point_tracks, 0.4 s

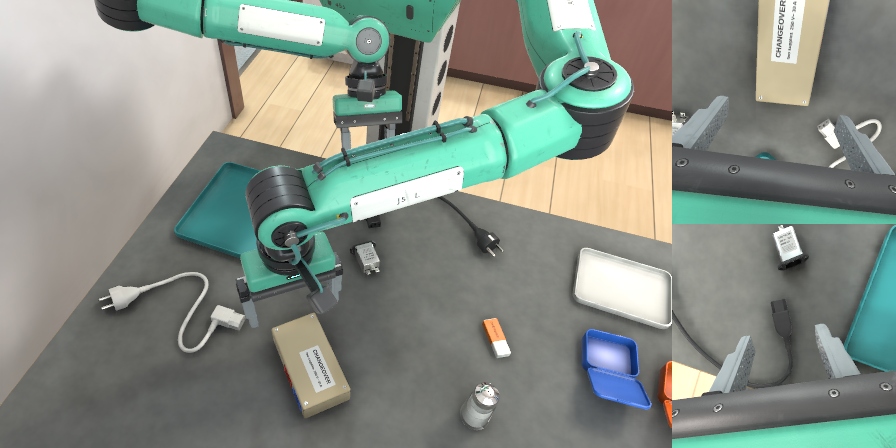R 57 -106 916, 5 91 40, -99 9 -9, 61. L -60 115 735, 0 64 77, -94 26 -21, 107. Camera 745, 0 -64 -77
0: (365.7, 94.1, 0.867)
1: (390.2, 161.1, 0.920)
2: (344.7, 165.0, 0.912)
10: (286.5, 253.9, 0.642)
11: (248.7, 317.3, 0.721)
12: (334.8, 291.2, 0.748)

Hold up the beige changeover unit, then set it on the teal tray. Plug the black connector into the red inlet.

0: (365.0, 111.3, 0.896)
1: (391.1, 175.0, 0.945)
2: (347.4, 180.9, 0.934)
10: (287.7, 268.0, 0.664)
11: (251.5, 330.5, 0.741)
12: (333.3, 300.0, 0.773)
